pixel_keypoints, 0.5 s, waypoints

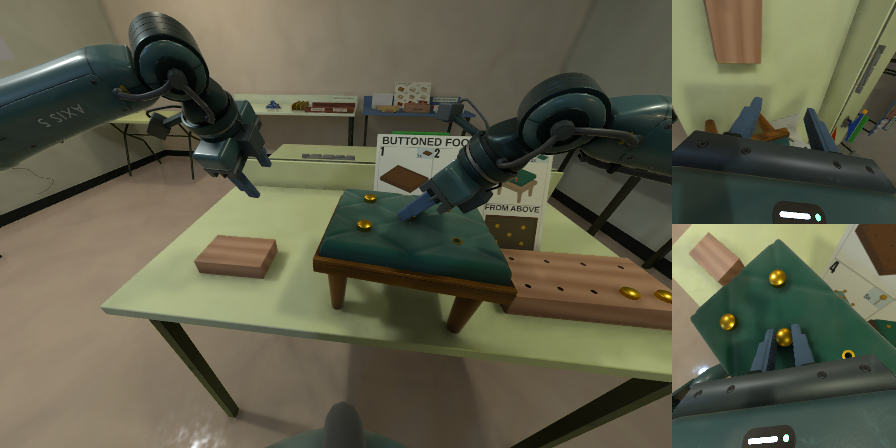R 130 -24 390, -44 41 80, 68 -43 59, 22. L -147 -90 424, 12 39 91, 20 -91 36, 59. Base. Camera 1201, 0 -82 -57

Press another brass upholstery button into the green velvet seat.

R637416501564488485581468514 L385354500429402500415455500 B500500500
